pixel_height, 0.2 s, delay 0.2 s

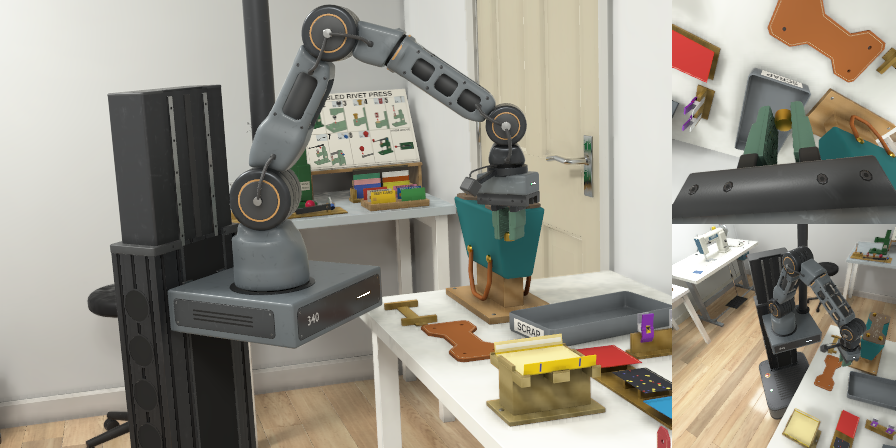R 286 333 1658, 1 100 0, -79 1 61, 18. Base. Camera 543, -1 18 98, 100 6 0

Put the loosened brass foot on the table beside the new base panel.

R514287129500587499483 B500500500
